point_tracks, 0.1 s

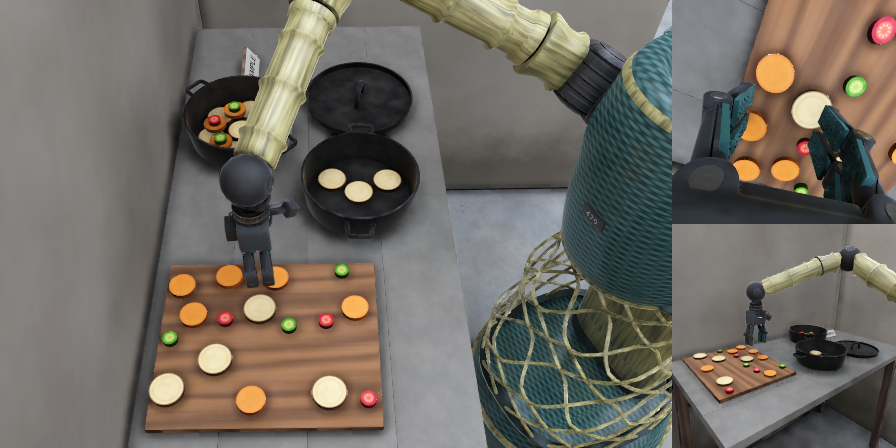R -145 73 1341, 0 63 78, 13 77 -62, 68. Base. Camera 1993, 0 -63 -78
0: (251.9, 222.0, 1.248)
1: (256.4, 243.6, 1.368)
2: (259.5, 281.1, 1.314)
base: (0.000, 0.000, 0.000)

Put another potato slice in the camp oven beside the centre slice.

0: (237.6, 246.6, 1.229)
1: (240.8, 267.2, 1.349)
2: (248.8, 305.2, 1.295)
